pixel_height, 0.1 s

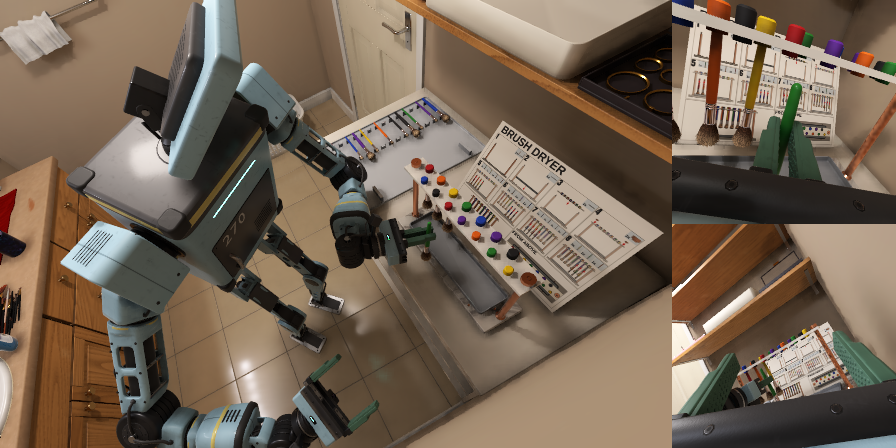R -104 685 74, 77 -45 45, 61 31 -73, 99. L 96 730 419, 99 4 15, 15 -6 -99, 11. Base. Camera 906, -17 82 54, 98 20 0

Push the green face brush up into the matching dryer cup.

R352382222500500500500 L443229179507496497489 B500500500
